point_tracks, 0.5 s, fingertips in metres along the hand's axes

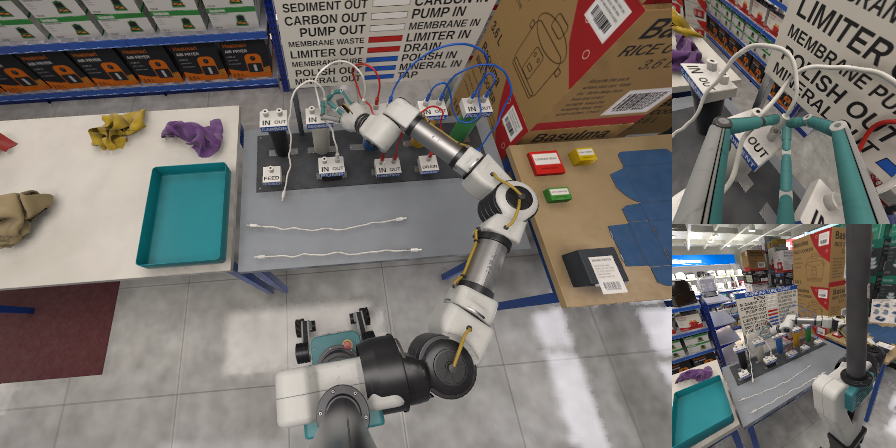R -31 -411 937, -53 -58 62, 83 -51 23, 5, tips 0 -12 198, 4 7 196, -3 7 196. Base. Camera 1739, 0 -36 -93
0: (345.5, 112.5, 0.863)
1: (322.5, 102.0, 0.934)
2: (328.9, 99.0, 0.940)
3 thumb: (0.000, -0.012, 0.198)
4 index: (0.004, 0.007, 0.196)
5 middle: (-0.003, 0.007, 0.196)
base: (0.000, 0.000, 0.000)

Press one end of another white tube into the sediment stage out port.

0: (345.8, 113.6, 0.866)
1: (318.7, 105.1, 0.934)
2: (333.4, 98.0, 0.947)
3 thumb: (0.000, 0.018, 0.185)
4 index: (-0.025, -0.015, 0.178)
5 middle: (0.026, -0.015, 0.178)
